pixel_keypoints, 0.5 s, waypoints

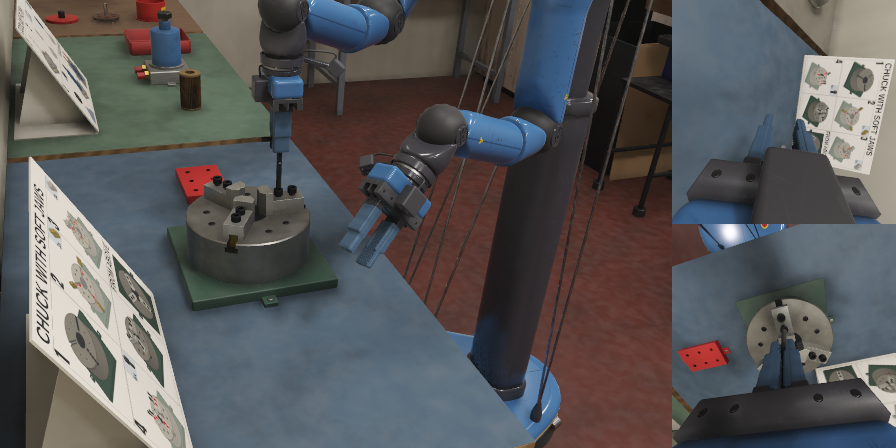R -94 -136 1179, -6 87 48, 29 48 -83, 7. L 32 38 1003, -56 80 -20, -62 -57 -54, 30. Base. Camera 685, 6 -87 -49

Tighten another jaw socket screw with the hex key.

R445274500438376491449379509 L567439500 B500500500
